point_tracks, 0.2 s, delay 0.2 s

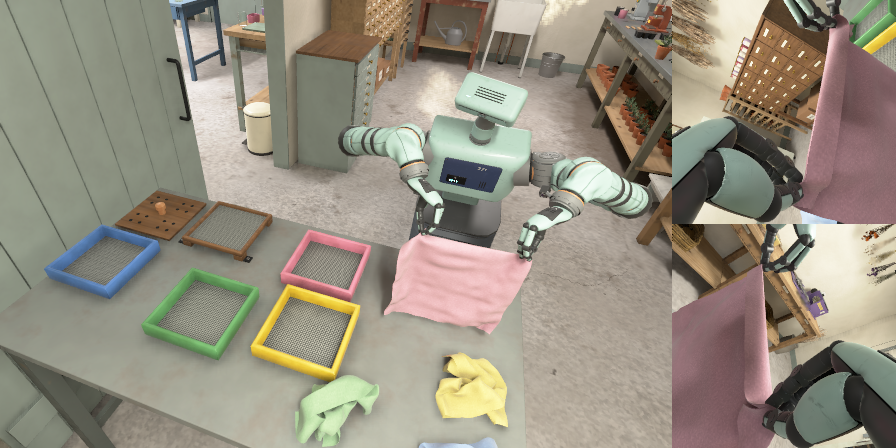R 200 12 887, -16 94 31, 62 34 -71, 0, tips 12 33 103, 17 44 105, 4 46 105. L 409 66 837, -17 93 32, 85 -3 53, 0, tips 13 -37 102, 18 -47 105, 3 -45 104. Base. Camera 858, 4 -77 -63
0: (435.8, 176.9, 0.850)
1: (419.7, 226.9, 0.894)
2: (426.6, 230.0, 0.880)
3: (0.012, 0.033, 0.103)
4: (0.017, 0.044, 0.105)
5: (0.004, 0.046, 0.105)
10: (545.3, 200.4, 0.799)
11: (529.0, 253.5, 0.842)
12: (523.5, 254.2, 0.832)
13: (0.013, -0.037, 0.102)
14: (0.018, -0.047, 0.105)
15: (0.003, -0.045, 0.104)
base: (0.000, 0.000, 0.000)

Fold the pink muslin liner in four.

0: (433.5, 191.4, 0.816)
1: (416.5, 244.6, 0.847)
2: (423.7, 247.5, 0.833)
3: (0.014, 0.044, 0.099)
4: (0.018, 0.037, 0.101)
5: (0.004, 0.042, 0.103)
10: (547.5, 216.8, 0.765)
11: (531.8, 273.9, 0.795)
12: (526.3, 274.1, 0.784)
13: (0.014, -0.044, 0.099)
14: (0.018, -0.039, 0.102)
15: (0.003, -0.045, 0.103)
